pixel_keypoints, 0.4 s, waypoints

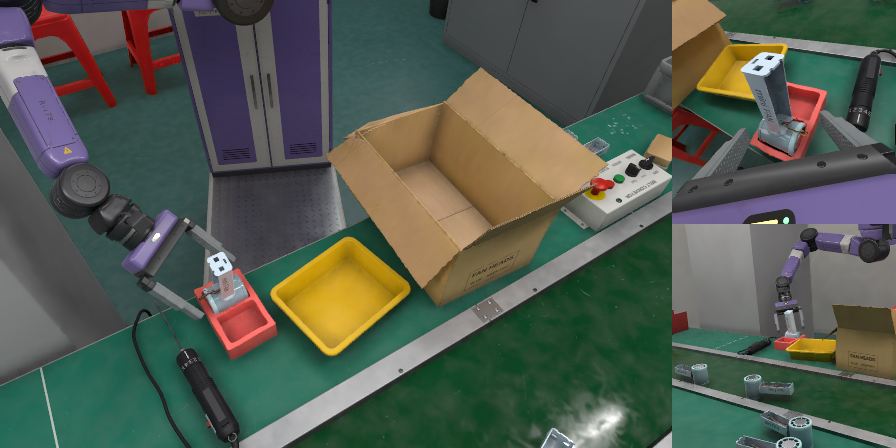R -221 107 865, 69 61 40, -34 75 -56, 108. Camera 802, 0 -66 -75

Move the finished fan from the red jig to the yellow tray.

R342489549406546509347605528
